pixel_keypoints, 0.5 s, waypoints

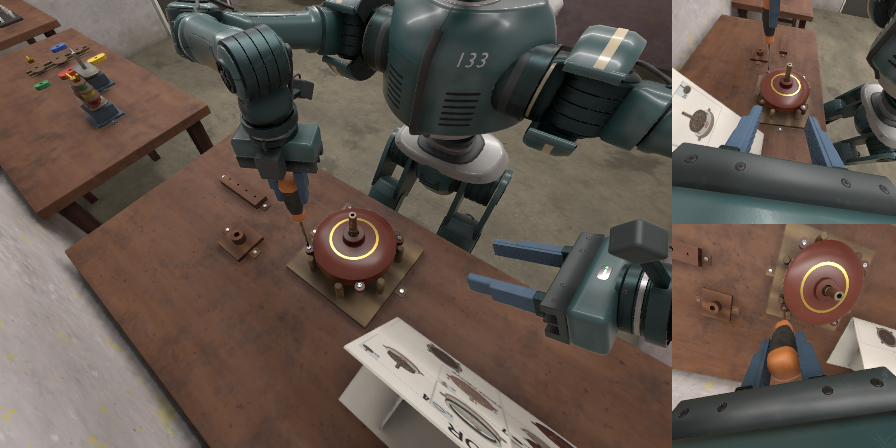R -70 -49 496, 8 58 81, 98 11 -17, 29. L 190 51 374, -59 -12 80, 68 -59 42, 54. Base. Camera 623, -8 -57 -82

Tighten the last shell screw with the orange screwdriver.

R440369520452453516461461517 L786605499 B500500500
